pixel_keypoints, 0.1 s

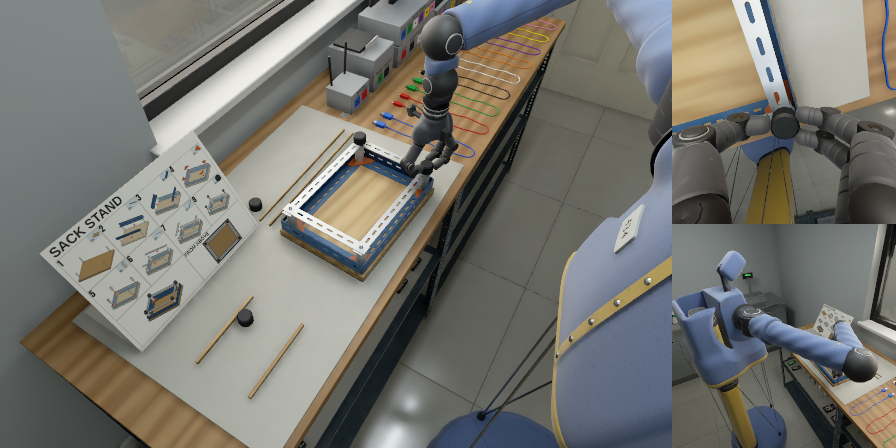R 236 -148 1253, 2 63 77, 82 -45 34, 27, tips 0 -26 158, 15 23 160, -15 23 160. Base. Camera 987, -2 -64 -77

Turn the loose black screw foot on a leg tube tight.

R594362501582416506594413496t500506497i500494498m500493498 B500500500
